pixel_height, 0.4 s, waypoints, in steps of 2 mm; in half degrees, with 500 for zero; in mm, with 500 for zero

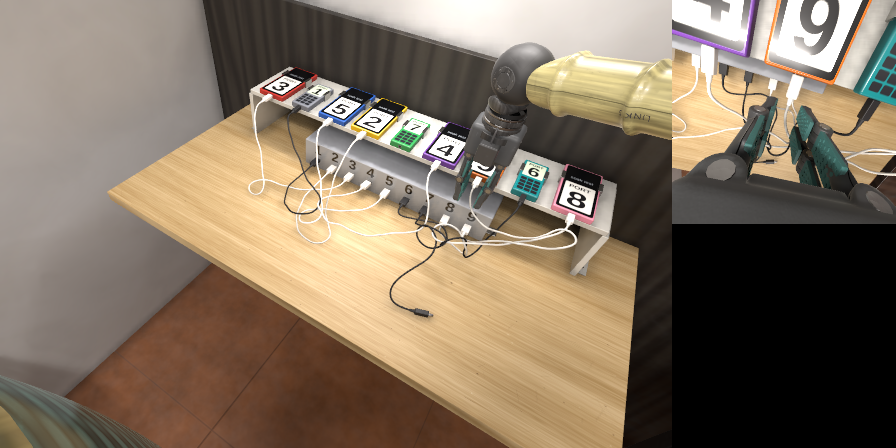R 291 475 542, 0 100 0, 85 0 -53, 28. Camera 1427, 4 73 68, 100 -6 0

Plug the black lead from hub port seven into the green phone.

R472186482500501500499
